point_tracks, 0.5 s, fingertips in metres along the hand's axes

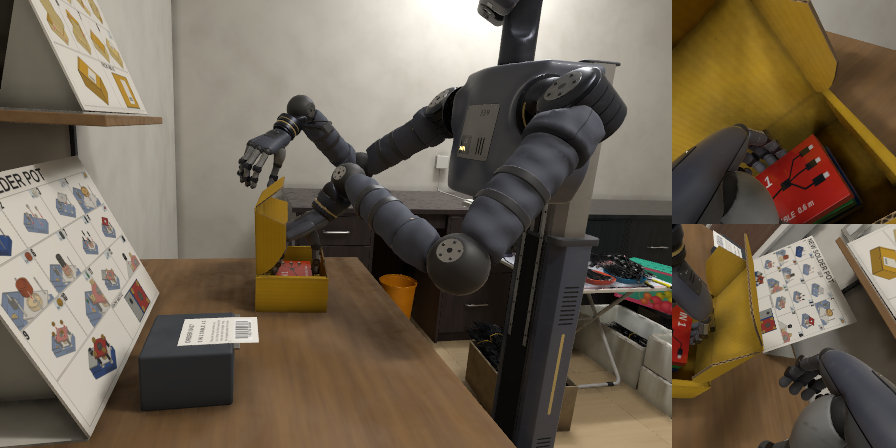R -179 -100 1055, -29 94 20, -44 5 -90, 59, tips 15 11 125, 21 85 125, 4 85 125, -13 85 122, -27 84 111. L -89 95 938, -5 97 22, 99 3 10, 71, tips 15 -5 124, 21 -90 125, 4 -91 126, -12 -90 122, -27 -87 110. Base. Camera 1133, 5 -97 -22
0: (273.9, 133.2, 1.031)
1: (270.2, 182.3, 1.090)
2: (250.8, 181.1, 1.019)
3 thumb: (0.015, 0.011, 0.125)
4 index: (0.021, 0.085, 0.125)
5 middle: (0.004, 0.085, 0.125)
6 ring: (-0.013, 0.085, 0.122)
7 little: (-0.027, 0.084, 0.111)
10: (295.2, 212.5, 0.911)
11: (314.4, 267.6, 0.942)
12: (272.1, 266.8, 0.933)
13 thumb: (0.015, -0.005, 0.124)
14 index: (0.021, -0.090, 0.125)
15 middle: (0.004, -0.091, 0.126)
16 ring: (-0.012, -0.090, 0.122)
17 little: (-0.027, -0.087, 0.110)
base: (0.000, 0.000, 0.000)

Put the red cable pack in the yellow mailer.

0: (274.1, 132.9, 1.030)
1: (270.5, 182.0, 1.090)
2: (250.8, 180.9, 1.018)
3 thumb: (0.015, 0.009, 0.125)
4 index: (0.021, 0.084, 0.125)
5 middle: (0.004, 0.084, 0.124)
7 little: (-0.027, 0.088, 0.109)
10: (295.3, 212.3, 0.911)
11: (314.4, 267.5, 0.942)
12: (272.1, 266.6, 0.933)
13 thumb: (0.015, -0.004, 0.124)
14 index: (0.021, -0.091, 0.125)
15 middle: (0.004, -0.091, 0.125)
16 ring: (-0.012, -0.091, 0.122)
17 little: (-0.027, -0.087, 0.109)
